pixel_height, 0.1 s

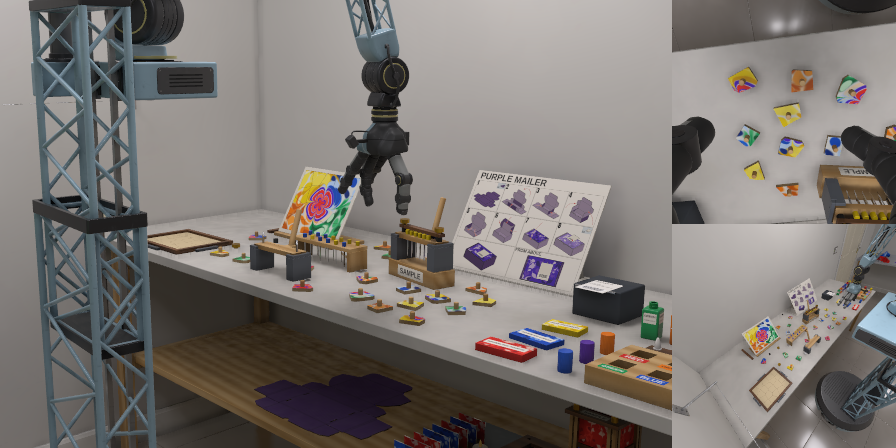R 107 314 1901, 0 100 0, -53 0 85, 103, tips 0 -68 176, 30 125 157, 0 58 178, -30 125 157. Camera 583, 0 19 98, 100 0 0

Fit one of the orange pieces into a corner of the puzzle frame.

R382204255500506500482t500509500i500500500m500489500r500500500
